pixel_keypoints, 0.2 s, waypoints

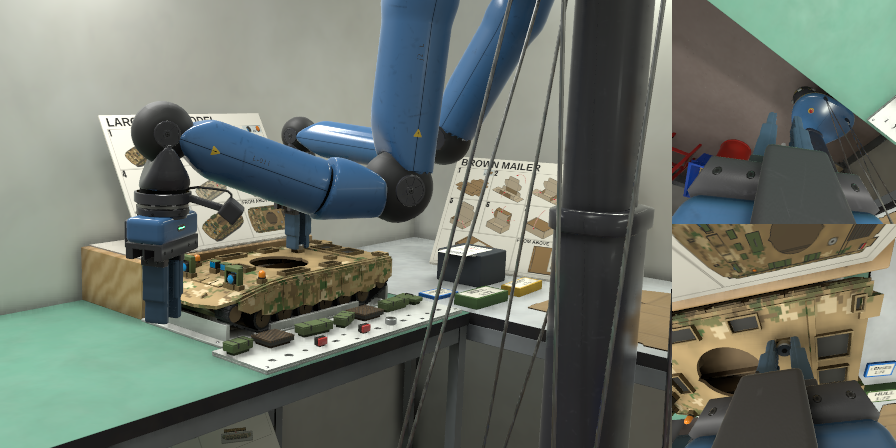R -80 38 1790, -3 98 17, 67 -11 73, 20. L -217 109 1078, -3 99 17, 31 -15 94, 22. Base. Camera 444, 3 -99 -16

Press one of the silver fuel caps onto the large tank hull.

R462443500452530498470525502 L327487500 B500500500
